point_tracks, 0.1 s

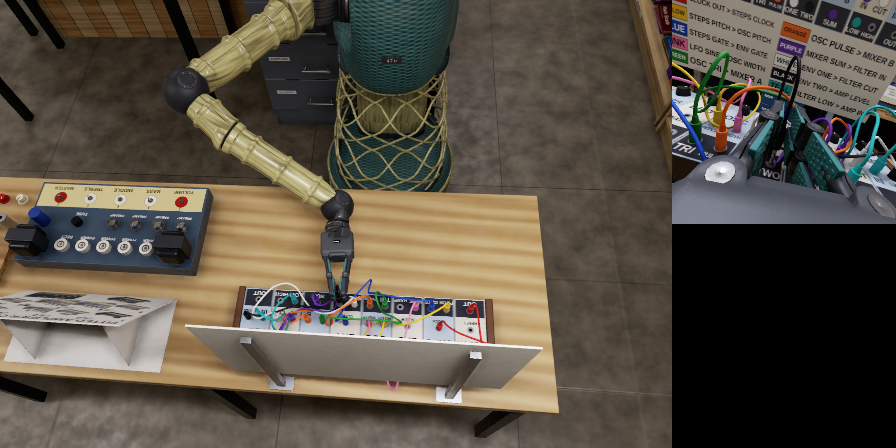R 5 160 1278, 1 90 -45, -100 4 6, 12. Base. Camera 2160, -7 -46 -88
0: (336.5, 244.1, 1.332)
1: (343.7, 289.6, 1.277)
2: (330.3, 290.1, 1.279)
base: (0.000, 0.000, 0.000)

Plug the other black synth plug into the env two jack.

0: (336.8, 245.7, 1.338)
1: (341.4, 291.2, 1.285)
2: (333.1, 291.5, 1.286)
